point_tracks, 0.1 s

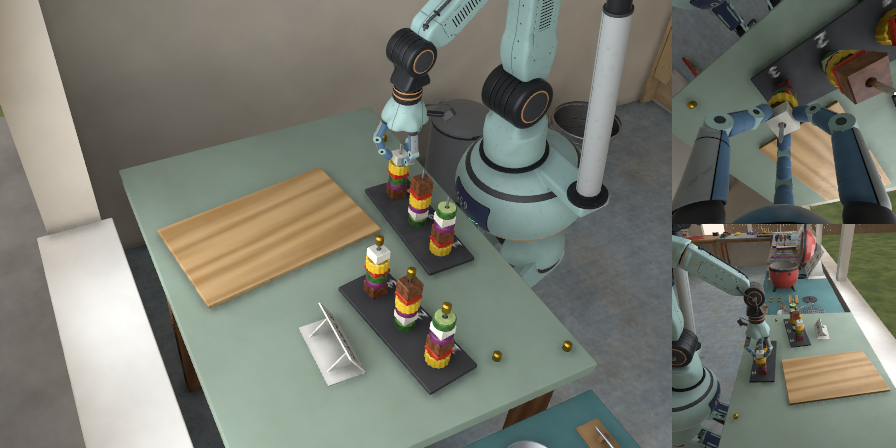R 140 -150 1511, -1 70 72, -60 57 -56, 30, tips 0 -24 146, 17 10 146, -22 12 146. Base. Camera 1054, 2 -73 -69
0: (404.7, 108.1, 1.425)
1: (406.3, 147.7, 1.525)
2: (393.7, 159.5, 1.497)
3: (0.000, -0.024, 0.146)
4: (0.017, 0.010, 0.146)
5: (-0.022, 0.012, 0.146)
base: (0.000, 0.000, 0.000)

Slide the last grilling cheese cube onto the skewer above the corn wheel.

0: (404.7, 107.7, 1.424)
1: (406.6, 147.1, 1.525)
2: (393.5, 159.3, 1.496)
3: (0.000, -0.026, 0.146)
4: (0.019, 0.011, 0.146)
5: (-0.024, 0.013, 0.146)
